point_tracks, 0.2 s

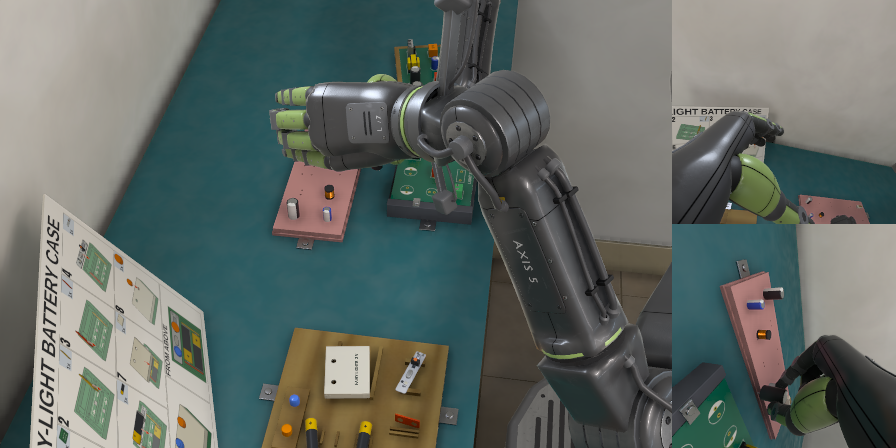R 60 -104 1443, 2 4 100, -100 4 2, 7, tips 15 30 125, 16 58 126, 6 45 64, -10 42 57, -22 41 52. L 8 -120 909, -4 -21 98, 99 -10 1, 96, tips 15 12 123, 21 -106 124, 4 -106 125, -13 -107 122, -28 -104 102. Base. Camera 1022, -5 -70 -71
0: (376.0, 145.1, 1.323)
1: (382.9, 154.2, 1.443)
2: (365.5, 155.0, 1.443)
3: (0.015, 0.030, 0.125)
4: (0.016, 0.058, 0.126)
5: (0.006, 0.045, 0.064)
6: (-0.010, 0.042, 0.057)
7: (-0.022, 0.041, 0.052)
10: (350.2, 108.0, 0.791)
11: (404.1, 91.1, 0.909)
12: (283.4, 103.1, 0.908)
13: (0.015, 0.012, 0.123)
14: (0.021, -0.106, 0.124)
15: (0.004, -0.106, 0.125)
16: (-0.013, -0.107, 0.122)
17: (-0.028, -0.104, 0.102)
base: (0.000, 0.000, 0.000)

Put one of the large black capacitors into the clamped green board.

0: (367.9, 143.7, 1.328)
1: (392.1, 155.2, 1.441)
2: (379.5, 152.9, 1.447)
3: (0.016, 0.038, 0.123)
4: (0.017, 0.049, 0.123)
6: (-0.011, 0.042, 0.057)
7: (-0.021, 0.040, 0.053)
10: (350.1, 108.0, 0.791)
11: (404.1, 91.4, 0.910)
12: (283.4, 103.4, 0.908)
